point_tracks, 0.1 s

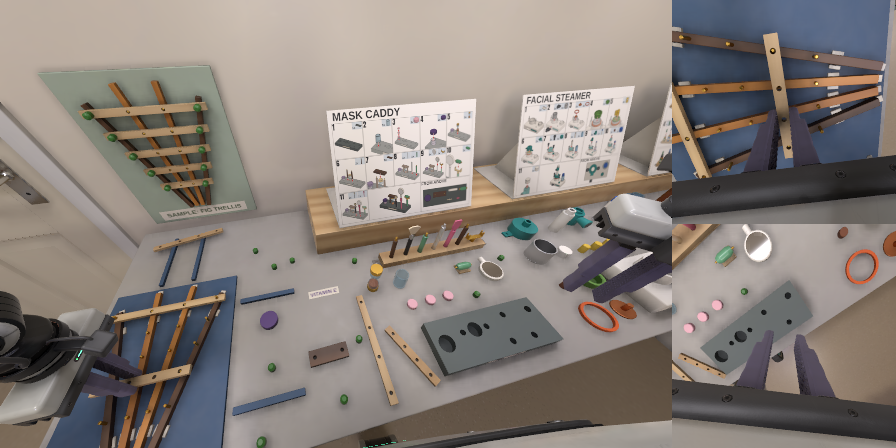R 430 110 384, 0 70 71, 86 36 -36, 30. L -385 293 415, -2 71 70, 22 69 -69, 15. Base. Head -7 45. Camera 546, 0 -71 -71
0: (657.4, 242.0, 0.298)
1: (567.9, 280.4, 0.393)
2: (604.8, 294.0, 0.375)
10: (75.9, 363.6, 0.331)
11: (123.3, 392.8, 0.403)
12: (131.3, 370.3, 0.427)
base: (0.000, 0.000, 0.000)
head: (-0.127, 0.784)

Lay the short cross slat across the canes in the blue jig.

0: (657.3, 242.0, 0.299)
1: (567.9, 280.3, 0.393)
2: (604.7, 294.0, 0.375)
10: (79.4, 364.8, 0.335)
11: (127.4, 388.4, 0.413)
12: (131.8, 375.8, 0.427)
